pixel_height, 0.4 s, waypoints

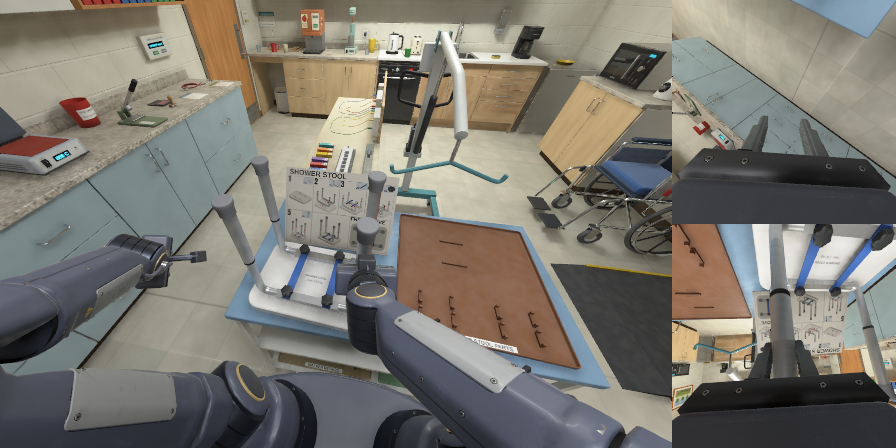R 60 441 307, 5 60 80, -100 0 6, 31. L -435 487 341, -42 77 49, 3 55 -84, 45. Base. Camera 728, 0 71 70, 100 0 0

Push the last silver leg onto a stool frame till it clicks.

R360267273497500500469 L165262241500500500500 B500500500
